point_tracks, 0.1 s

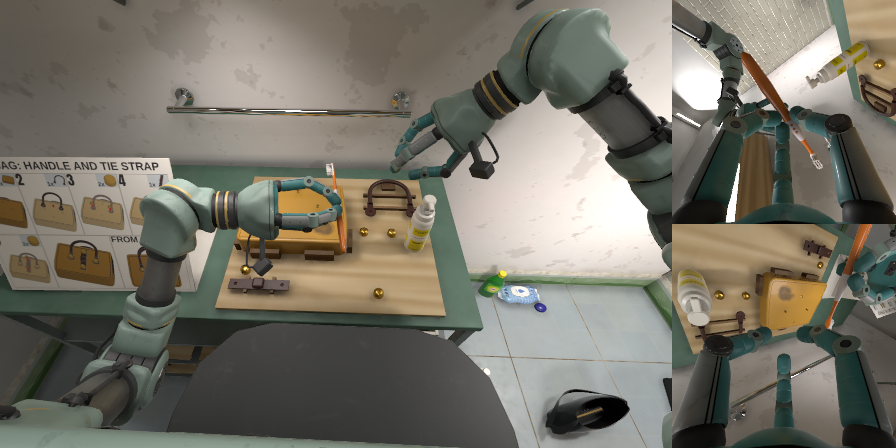R 121 -105 509, -57 40 72, -76 -60 -26, 34, tips 0 -25 147, 22 13 147, -22 12 147. L -5 -25 482, 98 -2 20, -15 57 81, 9, tips 0 16 147, 8 -7 145, -8 -7 145. Base. Head 3 51. Camera 622, 0 -62 -78
0: (465.6, 116.8, 0.422)
1: (415.1, 172.5, 0.516)
2: (393.5, 152.2, 0.502)
3: (0.000, -0.025, 0.147)
4: (0.022, 0.013, 0.147)
5: (-0.022, 0.012, 0.147)
10: (257.1, 209.0, 0.458)
11: (330.9, 213.5, 0.494)
12: (333.5, 202.6, 0.471)
13: (0.000, 0.016, 0.147)
14: (0.008, -0.007, 0.145)
15: (-0.008, -0.007, 0.145)
base: (0.000, 0.000, 0.000)
head: (0.044, 0.896)

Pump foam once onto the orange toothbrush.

0: (461.3, 110.9, 0.421)
1: (406.3, 170.7, 0.501)
2: (386.2, 146.5, 0.490)
3: (0.000, -0.024, 0.147)
5: (-0.022, 0.013, 0.147)
10: (246.3, 214.8, 0.463)
11: (321.9, 206.9, 0.469)
12: (319.9, 196.6, 0.457)
13: (0.000, 0.007, 0.143)
14: (0.005, -0.002, 0.142)
15: (-0.004, -0.002, 0.142)
